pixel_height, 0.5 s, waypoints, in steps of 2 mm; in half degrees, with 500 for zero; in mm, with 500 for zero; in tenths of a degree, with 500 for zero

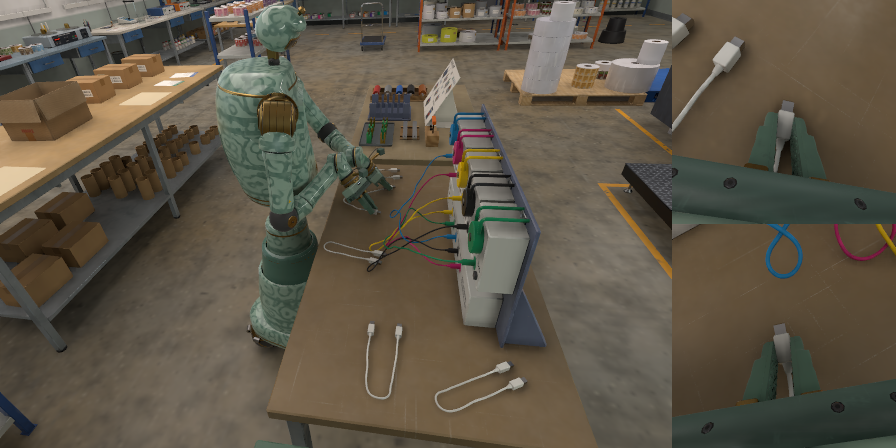R 92 773 1158, 58 75 -33, -47 -2 -88, 15. L 172 798 1362, 64 75 18, 25 1 -97, 15. Base. Camera 1674, -3 58 81, 100 5 0

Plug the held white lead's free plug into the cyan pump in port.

R375201468503495506485 L387179453500501500485 B500500500
